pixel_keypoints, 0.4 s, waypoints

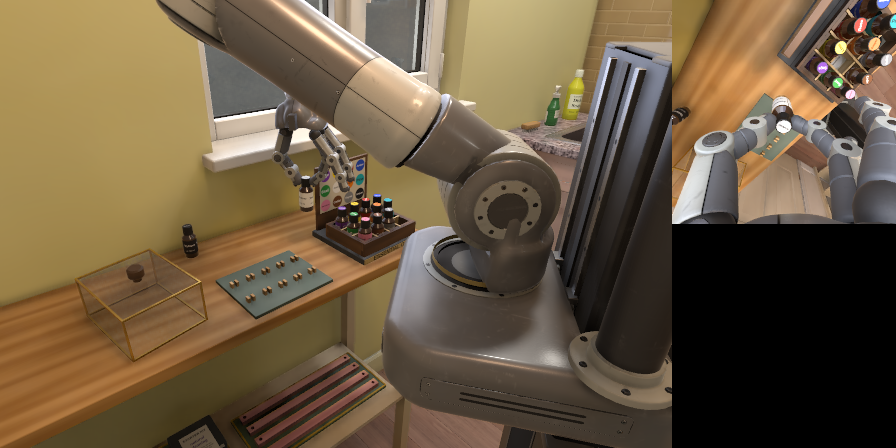R -67 -106 985, 4 90 44, 97 6 -23, 15, tips 0 -21 175, 30 95 176, 0 17 177, -30 95 177. Base. Camera 543, -1 -89 -45

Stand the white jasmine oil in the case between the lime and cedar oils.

R519346534516423531525423535t500517493i500500500m500474488r500500500 B500500500
